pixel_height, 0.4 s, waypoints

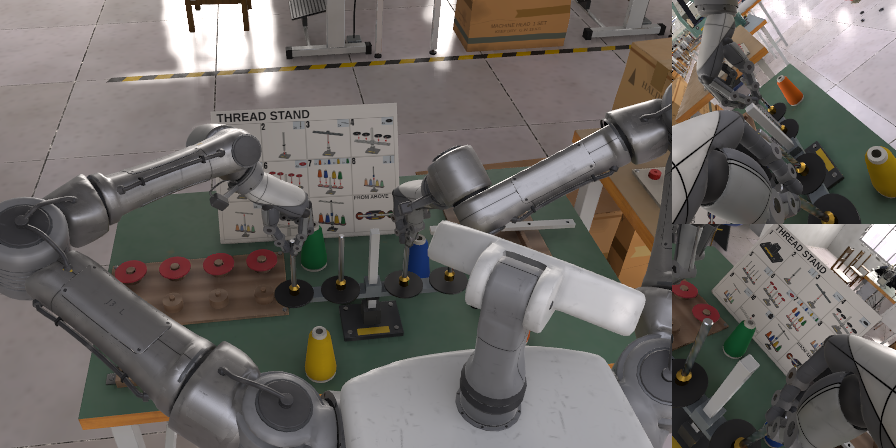R 124 807 933, 0 100 -1, -38 1 92, 0, tips 18 44 134, 25 53 133, 7 62 136, -11 47 60. L -91 806 912, -1 100 1, -100 0 -9, 0, tips 18 -46 133, 26 -59 136, 6 -55 133, -11 -47 60. Base. Camera 1028, -1 64 77, 100 1 0

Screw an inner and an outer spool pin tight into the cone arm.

R406236221502602499501t501509497i500501500m500493497r500500500 L289244223499603500500t501491497i499506498m500500500r500501500 B500500500
